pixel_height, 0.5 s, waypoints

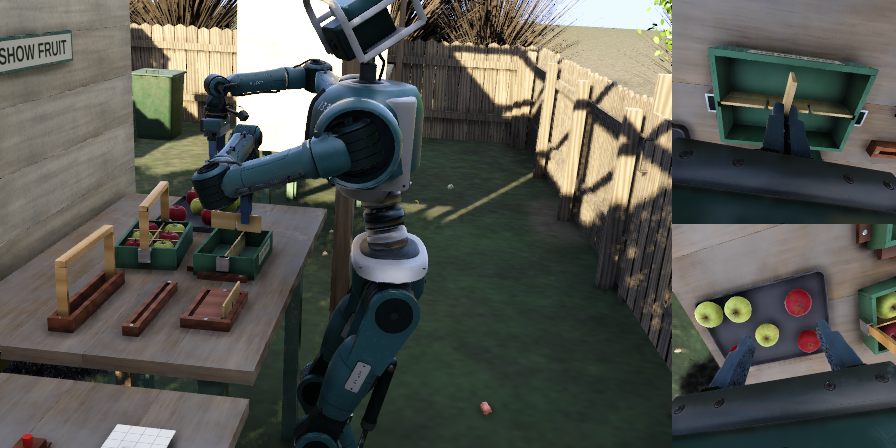R -318 487 2079, 1 100 0, -13 0 -99, 72. L -199 569 1780, 0 100 -1, -22 -1 -98, 3. Base. Camera 685, 2 31 95, 100 -5 0

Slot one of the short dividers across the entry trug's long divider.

R216158197 L248220101501488500497
